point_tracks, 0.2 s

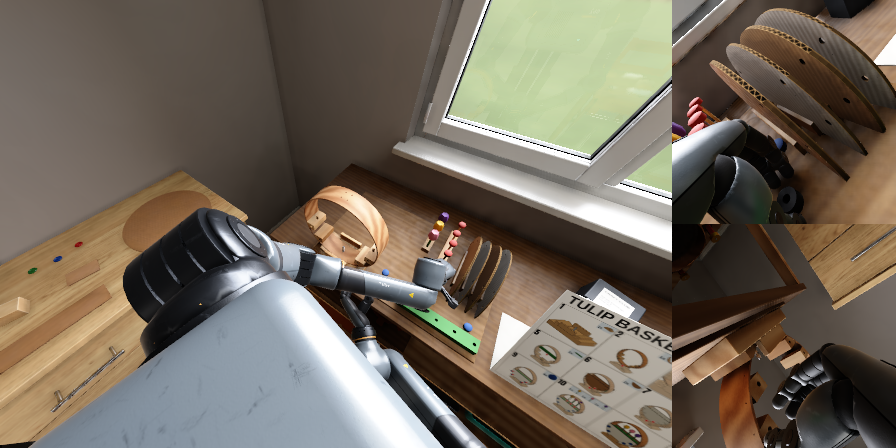R 87 169 678, 46 -81 36, -86 -30 42, 20, tips 17 28 124, 25 65 125, 6 65 124, -14 66 121. L 340 201 762, 3 60 80, -80 49 -34, 36, tips 16 -21 124, 26 -73 125, 6 -73 125, -13 -40 67. Base. Head 48 51. Camera 744, 0 -63 -78
0: (346.0, 317.0, 0.635)
1: (369.7, 281.5, 0.669)
2: (357.6, 276.1, 0.686)
3: (0.017, 0.028, 0.124)
4: (0.025, 0.065, 0.125)
5: (0.006, 0.065, 0.124)
6: (-0.014, 0.066, 0.121)
10: (448.4, 266.3, 0.666)
11: (429.8, 287.0, 0.752)
12: (440.4, 277.4, 0.771)
13: (0.016, -0.021, 0.124)
14: (0.026, -0.073, 0.125)
15: (0.006, -0.073, 0.125)
16: (-0.013, -0.040, 0.067)
base: (0.000, 0.000, 0.000)
head: (0.831, 0.892)

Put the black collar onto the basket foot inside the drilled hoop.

0: (346.1, 316.8, 0.635)
1: (369.8, 281.4, 0.670)
2: (357.7, 276.0, 0.686)
4: (0.025, 0.066, 0.124)
6: (-0.014, 0.066, 0.122)
10: (447.9, 266.5, 0.668)
11: (430.7, 285.9, 0.756)
12: (438.7, 278.6, 0.771)
13: (0.017, -0.030, 0.124)
14: (0.025, -0.065, 0.125)
15: (0.006, -0.065, 0.125)
